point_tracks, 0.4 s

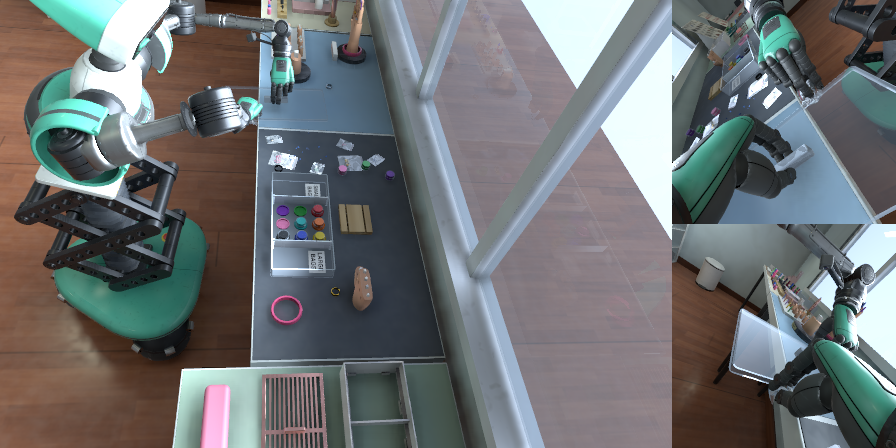R -293 -341 1563, -7 28 96, 22 -93 29, 0, tips 12 40 124, 26 47 125, 5 54 129, -10 43 56, -22 42 51. L -206 -431 1634, -14 62 77, -8 -78 61, 7, tips 15 -36 124, 23 -58 126, 7 -57 125, -10 -42 56, -22 -42 51. Base. Camera 1827, 14 -61 -78
0: (241.1, 99.6, 1.448)
1: (244.7, 121.6, 1.560)
2: (246.4, 116.3, 1.566)
3: (0.012, 0.040, 0.124)
4: (0.026, 0.047, 0.125)
5: (0.005, 0.054, 0.129)
6: (-0.010, 0.043, 0.056)
7: (-0.022, 0.042, 0.051)
10: (276.6, 66.9, 1.541)
11: (275.0, 95.0, 1.642)
12: (275.0, 99.9, 1.626)
13: (0.015, -0.036, 0.124)
14: (0.023, -0.058, 0.126)
15: (0.007, -0.057, 0.125)
16: (-0.010, -0.042, 0.056)
17: (-0.022, -0.042, 0.051)
base: (0.000, 0.000, 0.000)

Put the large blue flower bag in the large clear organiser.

0: (240.4, 100.8, 1.450)
1: (244.0, 122.7, 1.562)
2: (245.7, 117.4, 1.568)
3: (0.018, 0.064, 0.115)
4: (0.020, 0.038, 0.121)
5: (0.005, 0.035, 0.118)
7: (-0.021, 0.042, 0.051)
10: (275.5, 68.0, 1.544)
11: (274.0, 96.6, 1.643)
12: (274.0, 100.3, 1.631)
13: (0.014, -0.051, 0.118)
14: (0.022, -0.045, 0.121)
15: (0.006, -0.051, 0.123)
17: (-0.021, -0.041, 0.051)
